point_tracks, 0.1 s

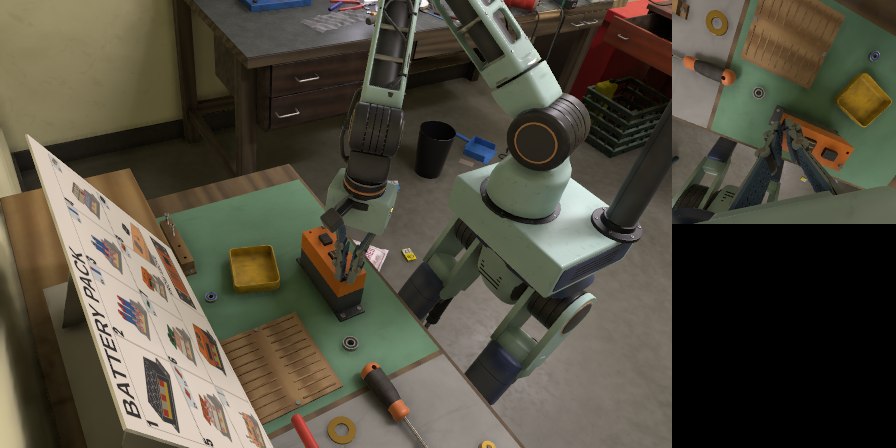R 19 78 936, -13 74 66, -93 -32 17, 8. Base. Camera 795, 11 -74 -67
0: (356.9, 216.1, 0.857)
1: (353.7, 271.5, 0.934)
2: (338.2, 266.1, 0.939)
base: (0.000, 0.000, 0.000)

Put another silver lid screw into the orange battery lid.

0: (356.2, 217.2, 0.860)
1: (349.7, 273.0, 0.934)
2: (340.9, 266.5, 0.943)
